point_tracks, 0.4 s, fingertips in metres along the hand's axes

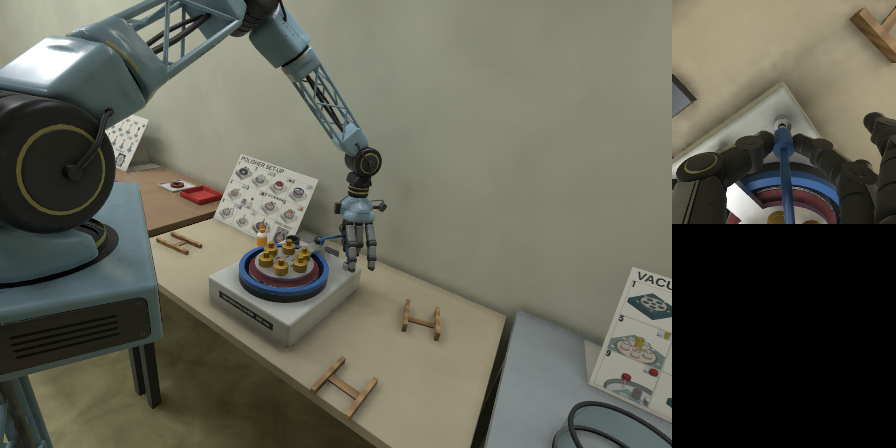R 42 78 1014, -12 92 37, 33 39 -86, 15, tips 0 -21 175, 30 95 176, 0 17 177, -30 96 176. Base. Camera 630, 13 -90 -41
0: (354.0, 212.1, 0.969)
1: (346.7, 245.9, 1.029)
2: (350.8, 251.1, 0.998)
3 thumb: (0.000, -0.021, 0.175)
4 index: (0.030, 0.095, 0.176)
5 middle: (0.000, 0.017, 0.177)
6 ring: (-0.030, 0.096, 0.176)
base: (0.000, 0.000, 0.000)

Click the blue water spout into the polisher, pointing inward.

0: (353.0, 217.1, 0.975)
1: (346.5, 251.5, 1.029)
2: (348.9, 254.5, 1.011)
3 thumb: (0.000, -0.002, 0.166)
5 middle: (0.000, -0.013, 0.162)
6 ring: (-0.030, 0.095, 0.176)
